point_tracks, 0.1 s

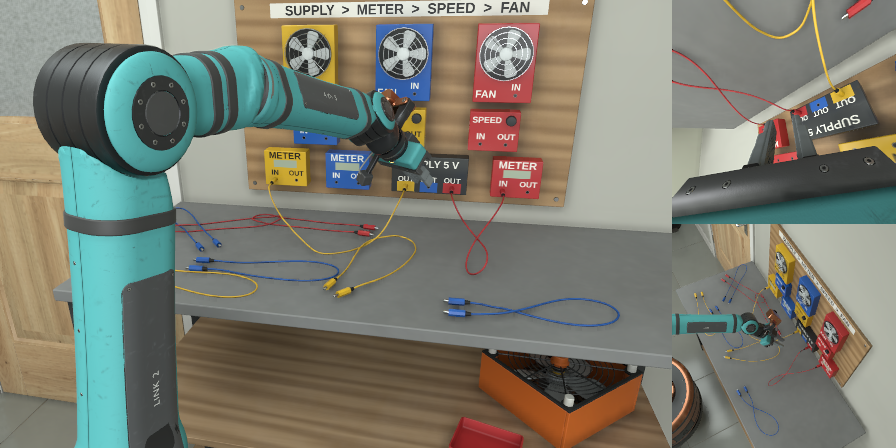R 183 -98 1156, 56 44 70, -66 -27 70, 24. Camera 499, -2 -93 -37
0: (393.4, 147.4, 1.072)
1: (428.7, 179.6, 1.140)
2: (413.0, 175.3, 1.171)

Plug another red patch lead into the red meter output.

0: (358.9, 154.6, 1.091)
1: (400.0, 188.0, 1.144)
2: (388.3, 182.5, 1.179)
